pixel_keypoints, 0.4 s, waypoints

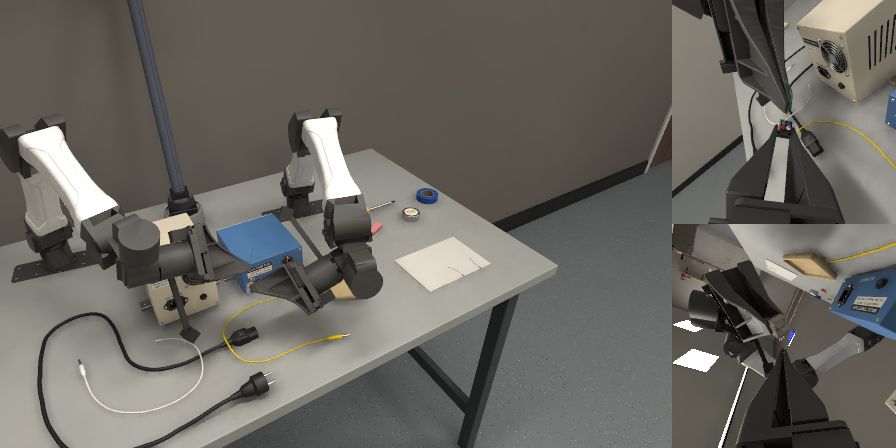R -166 81 817, 83 -19 53, -51 12 85, 1. L -144 113 822, -86 51 -5, 2 13 99, 16. Camera 680, 0 -83 -56

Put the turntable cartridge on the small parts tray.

R341593500410568503407567497 L477539499423591497419591503
